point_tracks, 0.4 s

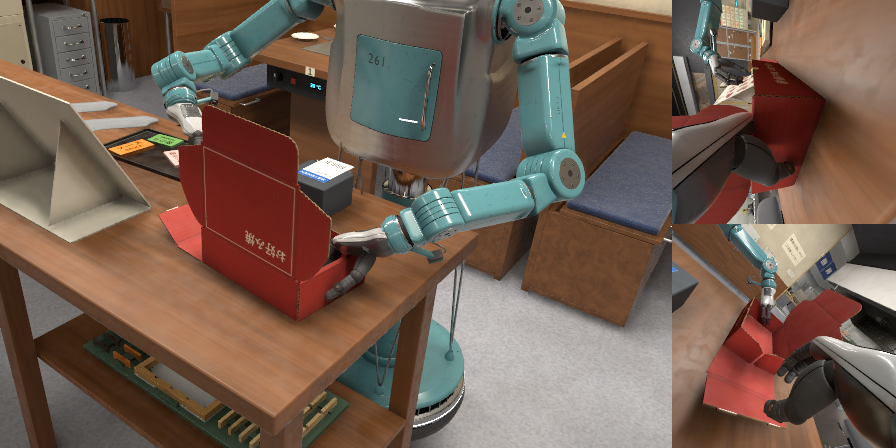R -270 -100 1220, -2 98 21, 49 19 -85, 38, tips 15 20 124, 21 74 125, 4 73 125. L -12 114 1032, -51 86 -8, 77 41 -48, 6, tips 13 -43 123, 21 -63 124, 5 -64 125. Base. Camera 630, 6 -87 -48
0: (196.2, 110.5, 1.195)
1: (193.6, 170.6, 1.244)
2: (202.4, 174.2, 1.195)
3: (0.015, 0.020, 0.124)
4: (0.021, 0.074, 0.125)
5: (0.004, 0.073, 0.125)
10: (364.1, 229.9, 1.042)
11: (333.7, 295.3, 1.026)
12: (321.9, 288.1, 1.039)
13: (0.013, -0.043, 0.123)
14: (0.021, -0.063, 0.124)
15: (0.005, -0.064, 0.125)
base: (0.000, 0.000, 0.000)

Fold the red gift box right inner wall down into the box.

0: (165.9, 130.5, 1.254)
1: (172.7, 189.5, 1.292)
2: (177.2, 189.2, 1.238)
5: (0.005, 0.073, 0.125)
10: (364.2, 229.9, 1.042)
11: (332.4, 294.5, 1.028)
12: (323.2, 288.9, 1.037)
13: (0.012, -0.051, 0.119)
14: (0.021, -0.061, 0.123)
15: (0.005, -0.060, 0.123)
